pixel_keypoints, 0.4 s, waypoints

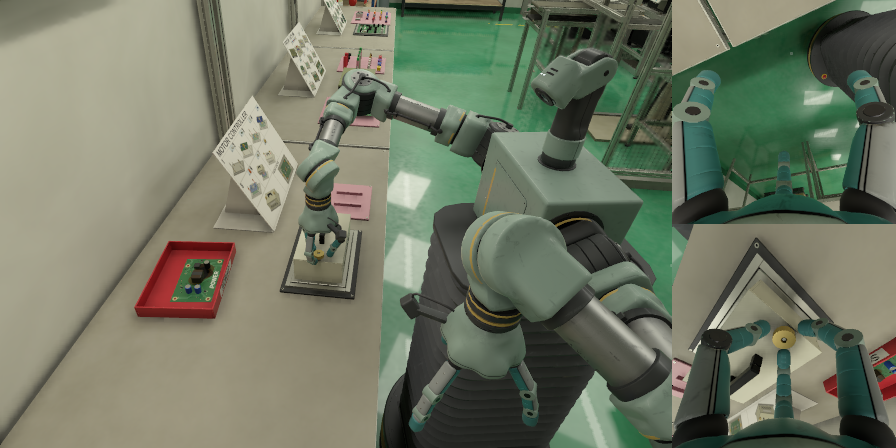R -43 72 1080, -2 79 61, -99 6 -10, 37, tips 0 -27 147, 23 13 147, -23 13 146. L 169 216 563, -1 79 61, -5 -61 79, 142, tips 0 82 147, 71 -41 147, -71 -41 147. Base. Camera 823, 1 -79 -61

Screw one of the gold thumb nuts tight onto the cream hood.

R482484500493535509471547490i500500500m500500500 L647656500 B500500500
